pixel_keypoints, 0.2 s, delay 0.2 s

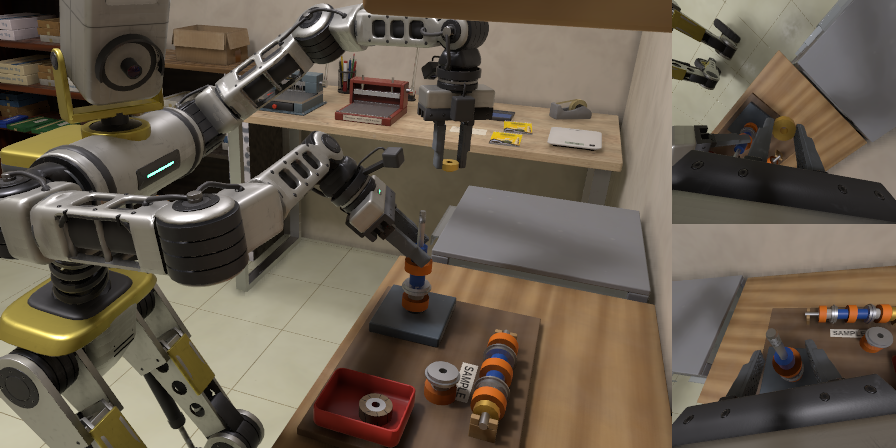R 128 36 932, 75 63 20, -10 41 -91, 58. L 189 -106 1018, -2 91 41, 99 -4 14, 29. Base. Camera 554, 2 -91 -41

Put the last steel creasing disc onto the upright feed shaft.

R498453479 L619296500618403498606403502 B500500500
